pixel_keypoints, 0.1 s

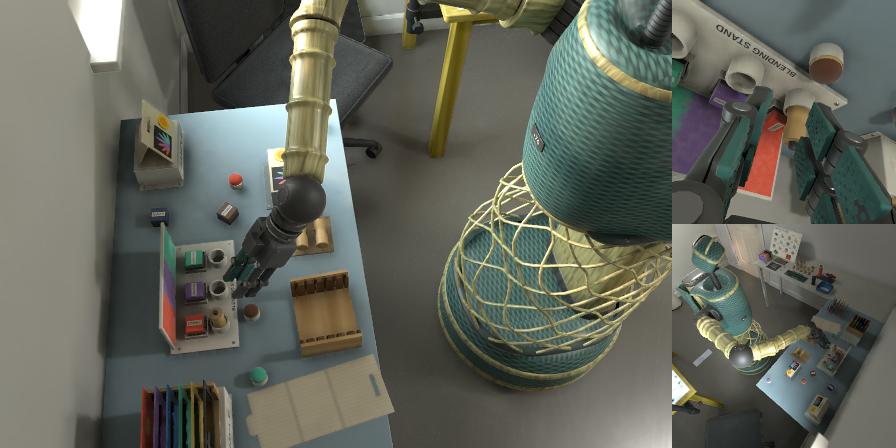R -182 113 1271, -53 67 52, 48 74 -47, 30. Camera 1240, -1 -52 -85

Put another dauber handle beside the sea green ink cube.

R436520495407559506414591505
